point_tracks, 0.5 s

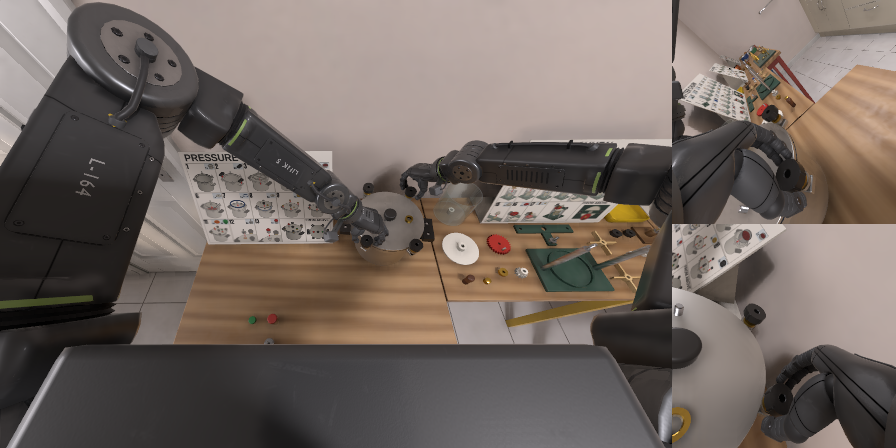R 223 -97 666, 1 54 84, -58 -68 44, 38, tips 12 14 104, 19 65 106, 5 64 105, -8 33 53, -18 33 48. L 80 42 580, 0 53 85, -100 -1 0, 38, tips 13 -14 104, 20 -65 106, 5 -65 105, -8 -34 53, -18 -33 48. Base. Head 0 58. Camera 681, 0 -53 -85
0: (423.0, 158.9, 0.565)
1: (417.3, 196.4, 0.654)
2: (403.2, 184.3, 0.679)
3: (0.012, 0.014, 0.104)
4: (0.019, 0.065, 0.106)
5: (0.005, 0.064, 0.105)
6: (-0.008, 0.033, 0.053)
7: (-0.018, 0.033, 0.048)
10: (372.5, 212.7, 0.478)
11: (354.6, 239.1, 0.580)
12: (377.1, 239.4, 0.579)
13: (0.013, -0.014, 0.104)
14: (0.020, -0.065, 0.106)
15: (0.005, -0.065, 0.105)
16: (-0.008, -0.034, 0.053)
17: (-0.018, -0.033, 0.048)
base: (0.000, 0.000, 0.000)
head: (-0.001, 1.012)

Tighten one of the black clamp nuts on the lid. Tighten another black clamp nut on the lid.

0: (423.8, 158.3, 0.564)
1: (420.5, 192.0, 0.661)
2: (400.7, 187.1, 0.671)
3: (0.012, 0.013, 0.105)
5: (0.006, 0.064, 0.105)
6: (-0.008, 0.034, 0.055)
7: (-0.018, 0.033, 0.049)
10: (372.0, 212.0, 0.477)
11: (356.9, 244.3, 0.570)
12: (374.3, 232.8, 0.588)
13: (0.013, -0.015, 0.104)
15: (0.006, -0.065, 0.105)
16: (-0.008, -0.034, 0.056)
17: (-0.017, -0.033, 0.050)
